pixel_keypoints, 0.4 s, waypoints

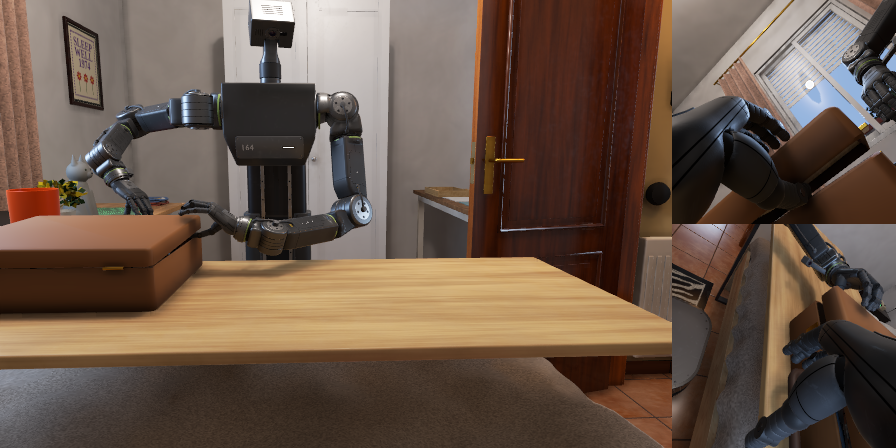R -547 -8 1268, 0 99 15, 93 6 -37, 80, tips 13 -7 104, 18 86 105, 3 86 106, -11 86 102, -23 84 88. L -354 0 1111, -94 34 1, 34 93 17, 46, tips 13 -12 104, 18 -71 106, 3 -71 105, -10 -71 102, -23 -73 92. Base. Camera 1090, 0 -99 -15

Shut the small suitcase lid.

R300430500290493499316496501t500500500i500499500r500500500l500500500 L405475501365521501354479501t501510500i500501500m500500500r500500500l500500500 B500500500
